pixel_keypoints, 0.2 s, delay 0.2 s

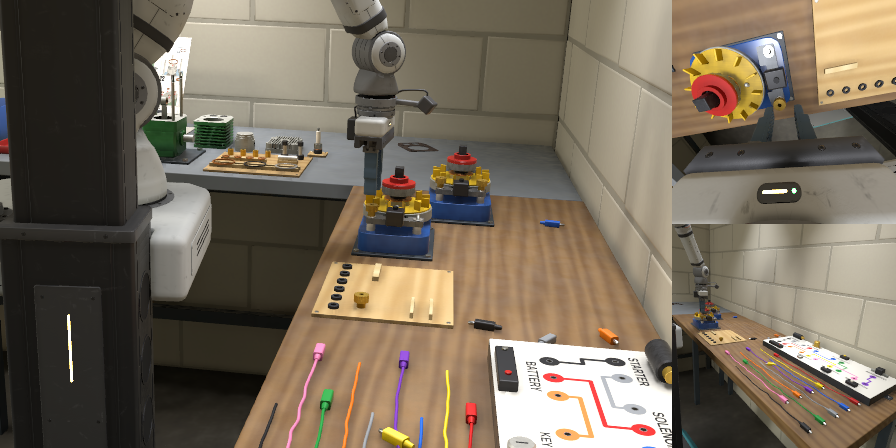R 62 -66 1492, -3 96 28, -24 27 -93, 29. Base. Camera 473, 4 -96 -28

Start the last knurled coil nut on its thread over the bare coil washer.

R536348442533453445533465442 B500500500
